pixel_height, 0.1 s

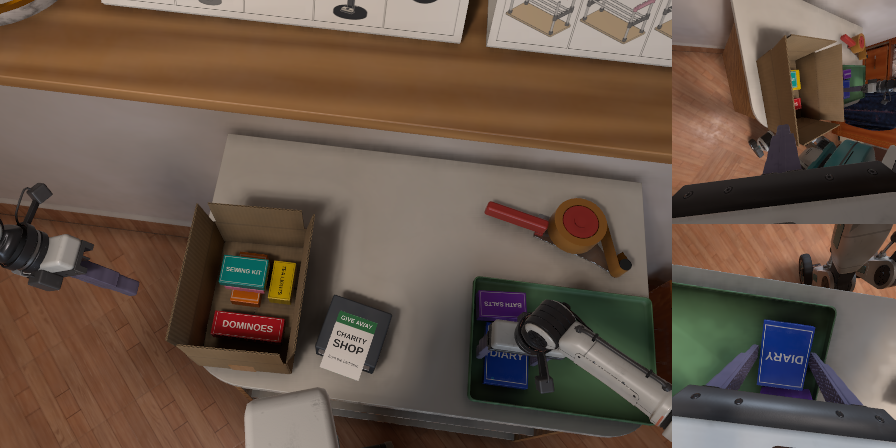R 343 1220 226, 0 100 0, -99 0 14, 93. L -337 990 295, 57 82 -6, 81 -58 -9, 0. Base. Camera 1239, 1 92 38, 100 -1 0

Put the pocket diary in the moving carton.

R506354019500500500496 L128286249 B500500500
